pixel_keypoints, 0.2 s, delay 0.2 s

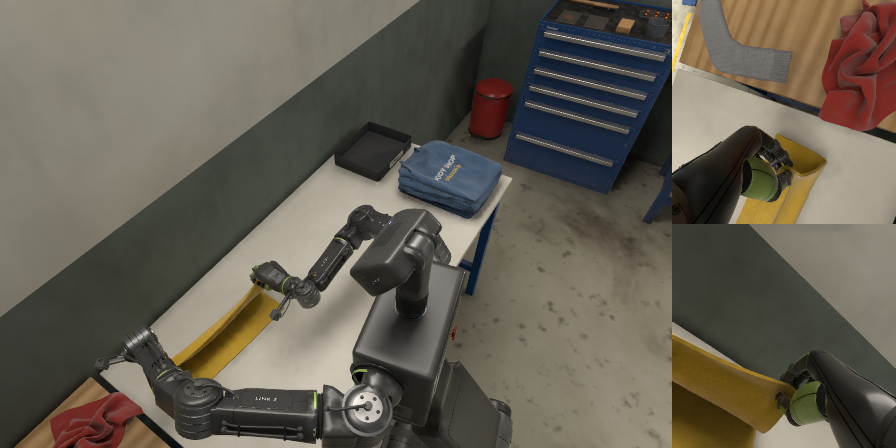R -246 185 1460, -44 28 85, -66 -75 -9, 0, tips 15 43 122, 21 57 124, 4 56 124, -13 53 122, -28 55 109. L -480 404 1270, -20 11 97, -32 -95 4, 0, tips 14 -43 122, 21 -57 125, 4 -56 124, -13 -53 121, -28 -55 109. Base. Camera 1294, -6 -68 -73

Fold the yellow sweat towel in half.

R427567507417581507413574507t501508497i500494498m500498499r500501500l500501500 L311723508317699507321714508t503490496i499507497m500502499r500500500l500500500 B500500500
